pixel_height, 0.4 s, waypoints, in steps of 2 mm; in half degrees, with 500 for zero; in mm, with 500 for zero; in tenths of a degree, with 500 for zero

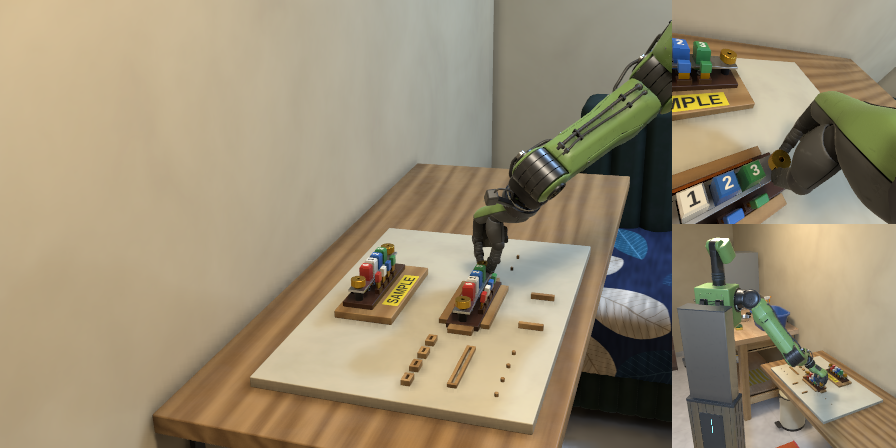R 236 603 1425, -12 99 0, -31 -4 95, 8, tips 13 31 124, 15 63 125, 7 45 63, -10 43 56. Base. Camera 1491, -2 34 94, 100 5 0

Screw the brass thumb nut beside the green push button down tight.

R484261444500502500492t507518495i502484495m500500500r499499500 B500500500
